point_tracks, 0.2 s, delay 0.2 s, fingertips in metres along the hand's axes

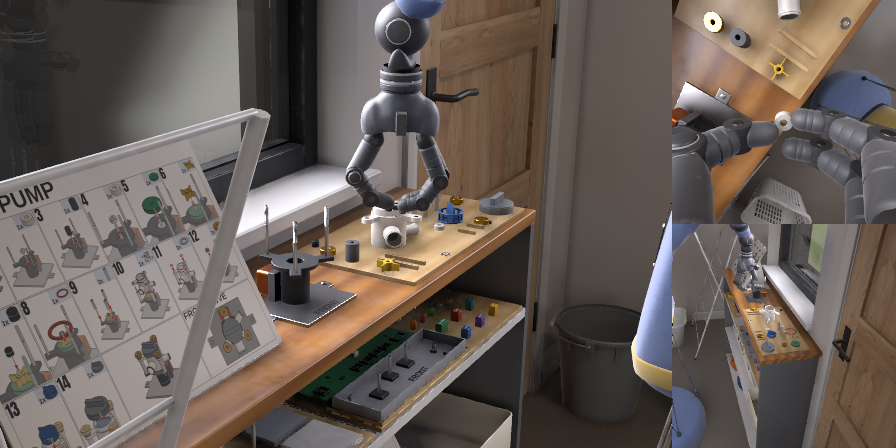R 91 -23 1473, 0 95 32, 100 1 -3, 6, tips 0 -17 159, 15 15 161, -15 9 159. Camera 1427, 0 -95 -32
0: (398.9, 127.9, 1.435)
1: (387.9, 207.3, 1.474)
2: (405.9, 207.6, 1.473)
3 thumb: (0.000, -0.017, 0.159)
4 index: (0.015, 0.015, 0.161)
5 middle: (-0.015, 0.009, 0.159)

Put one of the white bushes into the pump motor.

0: (371.3, 116.4, 1.416)
1: (365.6, 196.1, 1.461)
2: (375.9, 198.8, 1.447)
3 thumb: (0.000, -0.014, 0.158)
4 index: (0.015, 0.010, 0.159)
5 middle: (-0.015, 0.008, 0.159)
